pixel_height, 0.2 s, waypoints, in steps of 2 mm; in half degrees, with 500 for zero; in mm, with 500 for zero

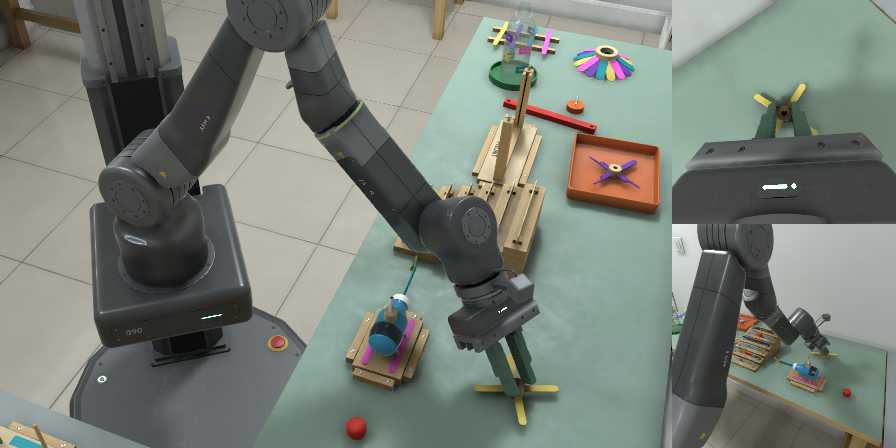R 240 855 615, 37 78 -51, -81 0 -59, 21. Camera 1685, 0 68 73, 100 0 0

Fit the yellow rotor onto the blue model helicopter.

R518373421500500500495
